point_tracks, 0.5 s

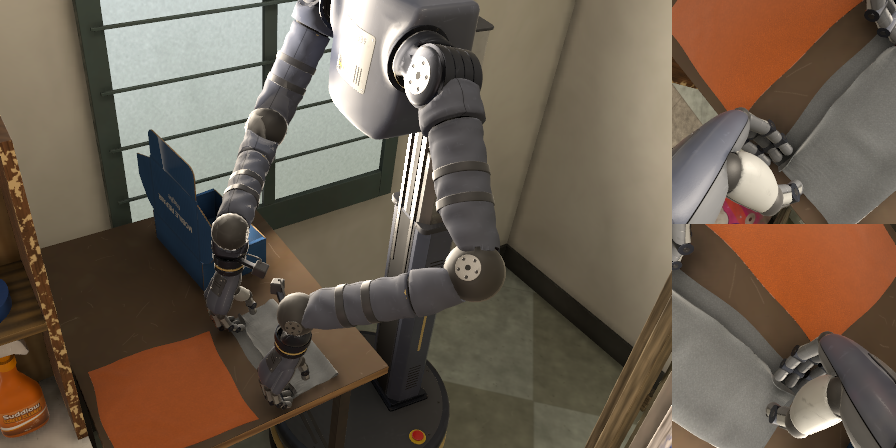R -194 200 1455, 36 52 77, -65 73 -19, 26, tips 15 26 125, 21 67 126, 4 67 125, -12 68 122, -27 70 109. L -82 307 1329, 39 55 74, 84 -54 -5, 30, tips 15 -24 124, 21 -70 125, 4 -70 125, -13 -70 122, -28 -72 109. Base. Camera 1086, 7 -79 -61
0: (216.0, 291.8, 1.362)
1: (251.2, 308.6, 1.459)
2: (236.7, 325.0, 1.451)
3: (0.015, 0.026, 0.125)
4: (0.021, 0.067, 0.126)
5: (0.004, 0.067, 0.125)
6: (-0.012, 0.068, 0.122)
7: (-0.027, 0.070, 0.109)
10: (264.0, 356.1, 1.241)
11: (303.9, 374.0, 1.328)
12: (282.2, 387.6, 1.331)
13: (0.015, -0.024, 0.124)
14: (0.021, -0.070, 0.125)
15: (0.004, -0.070, 0.125)
16: (-0.013, -0.070, 0.122)
17: (-0.028, -0.072, 0.109)
base: (0.000, 0.000, 0.000)

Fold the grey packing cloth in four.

0: (210.4, 291.7, 1.352)
1: (246.2, 308.7, 1.449)
2: (231.5, 325.1, 1.441)
3: (0.015, 0.025, 0.124)
5: (0.004, 0.068, 0.125)
7: (-0.028, 0.070, 0.109)
10: (264.0, 355.9, 1.240)
11: (303.8, 373.8, 1.328)
12: (282.3, 387.4, 1.330)
13: (0.015, -0.025, 0.124)
17: (-0.028, -0.072, 0.110)
